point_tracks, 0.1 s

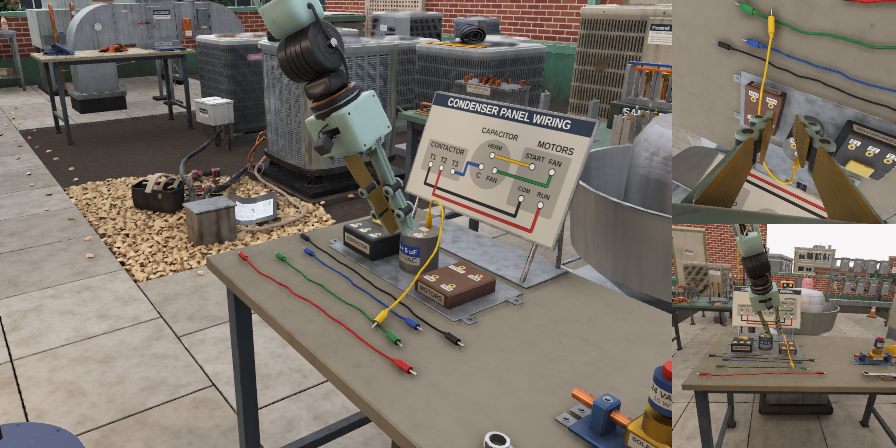R 113 -6 1098, 46 82 34, -59 -1 81, 32. Base. Camera 535, -1 -93 -36
0: (367.4, 164.1, 1.058)
1: (405.2, 219.5, 1.077)
2: (386.5, 219.5, 1.119)
base: (0.000, 0.000, 0.000)

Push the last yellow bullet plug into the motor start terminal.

0: (367.6, 167.4, 1.046)
1: (400.7, 228.0, 1.052)
2: (380.9, 229.4, 1.093)
